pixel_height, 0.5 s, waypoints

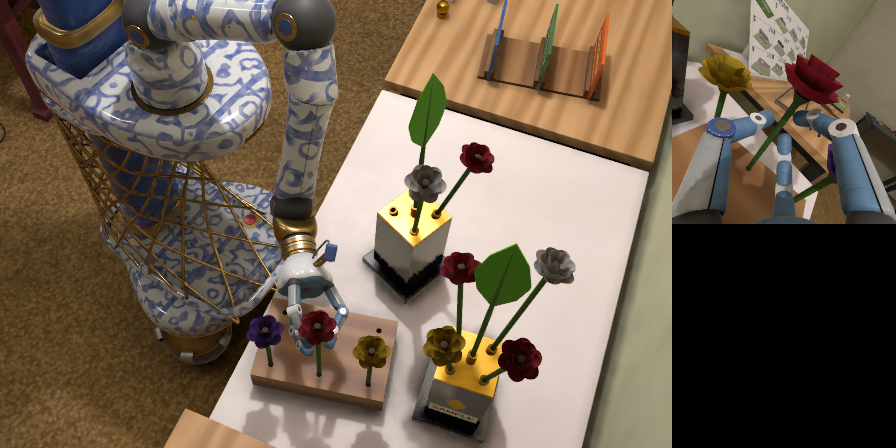R -38 1076 465, 17 7 -98, -98 -1 -17, 26, tips 0 -21 146, 18 10 147, -18 11 146. Base. Camera 1239, 0 84 54, 100 0 0

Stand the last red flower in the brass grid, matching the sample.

R314342163500500500489t500507500i494497500m503498500
